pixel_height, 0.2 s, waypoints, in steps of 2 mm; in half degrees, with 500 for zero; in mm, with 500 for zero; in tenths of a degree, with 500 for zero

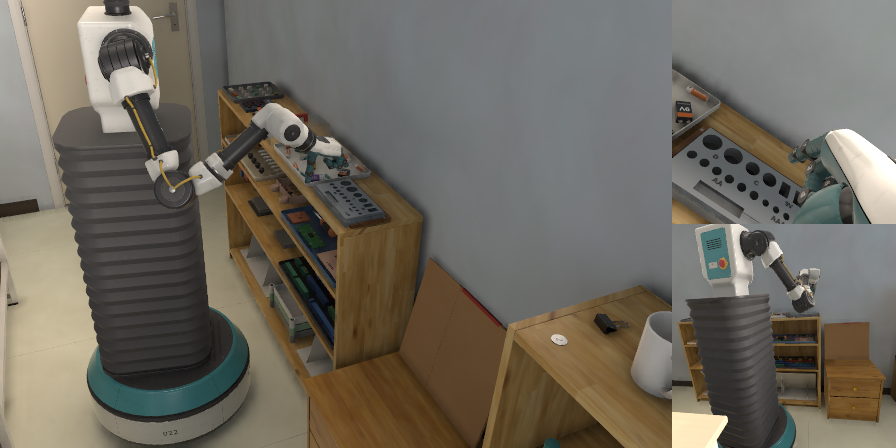R -4 717 1519, 10 97 22, 86 -20 46, 72, tips 15 -12 123, 15 105 124, 6 44 75, -10 40 66, -21 39 59. Base. Camera 1723, 1 50 86, 100 -3 0

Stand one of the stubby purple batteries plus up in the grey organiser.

R325167503503500505499t500500500i500500501m500500500r500500501l500500500
